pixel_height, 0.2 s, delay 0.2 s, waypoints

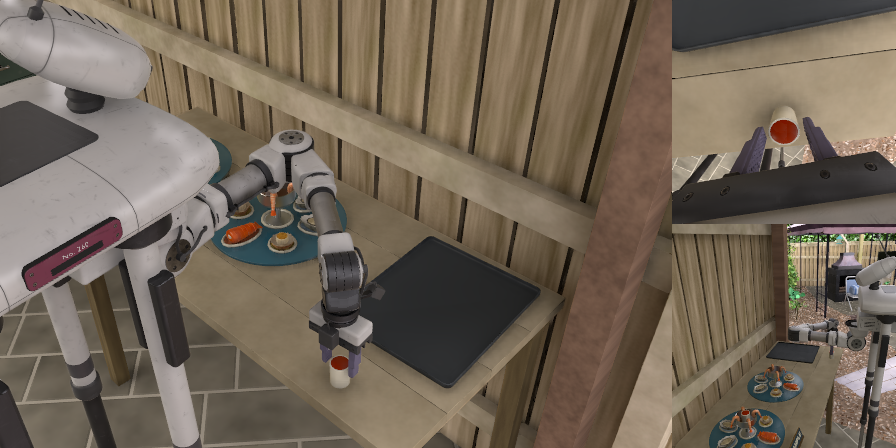R 6 997 909, -1 100 0, 79 0 -61, 52. Base. Camera 1051, 0 60 80, 100 0 0

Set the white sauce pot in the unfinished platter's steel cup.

R339367039501500500496 B499500500
